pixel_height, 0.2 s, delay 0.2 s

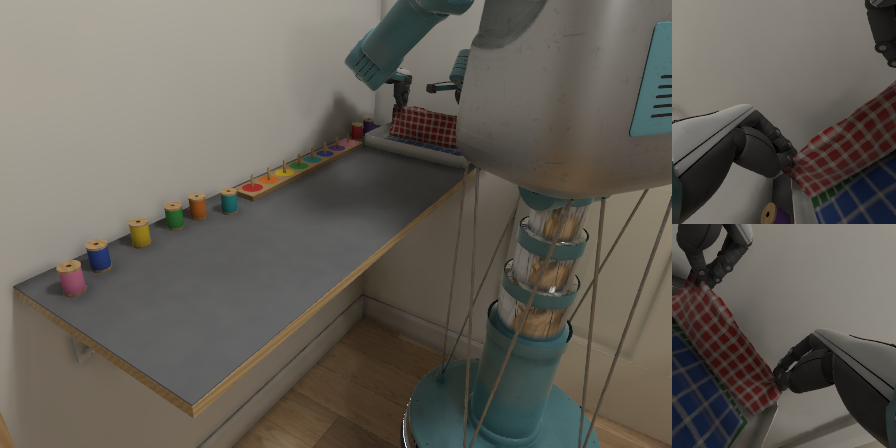R 359 356 1316, 20 94 29, 28 -33 90, 0, tips 14 48 123, 21 54 125, 4 43 123. L 203 356 1421, 19 94 29, -44 34 -83, 0, tips 12 -41 122, 21 -45 124, 3 -48 125. Base. Camera 461, 1 47 88, 100 -3 0

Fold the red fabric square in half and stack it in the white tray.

R458125082500500500500t506531481i498477488m502493495 L395113083500504501500t508470484i496521488m502511493 B500500500
